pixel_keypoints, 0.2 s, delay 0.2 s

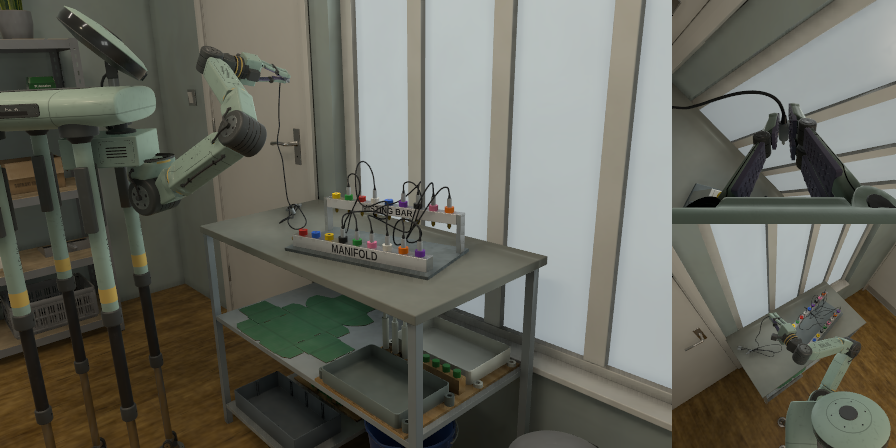R -173 -472 1746, 80 2 60, 40 -76 -51, 11. Base. Camera 1313, -4 -96 -27

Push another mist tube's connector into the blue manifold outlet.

R407233487443239476444229477 B500500500
